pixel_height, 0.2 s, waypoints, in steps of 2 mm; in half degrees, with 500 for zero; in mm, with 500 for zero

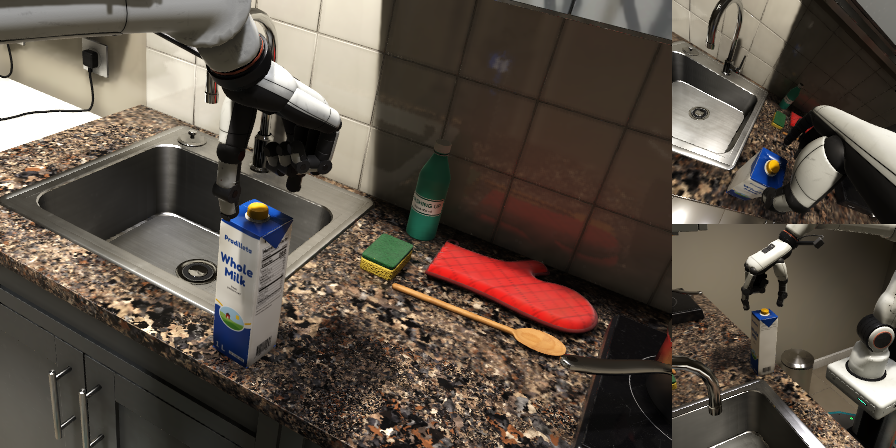R -32 390 710, 0 100 0, 63 0 78, 60, tips 22 11 176, 21 124 178, 9 62 105, -14 57 94, -31 56 84. Camera 1560, 8 51 86, 99 -15 0

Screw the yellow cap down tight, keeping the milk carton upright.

R263188587500493500503t499497500i500500500m499500500r500500499l501500500
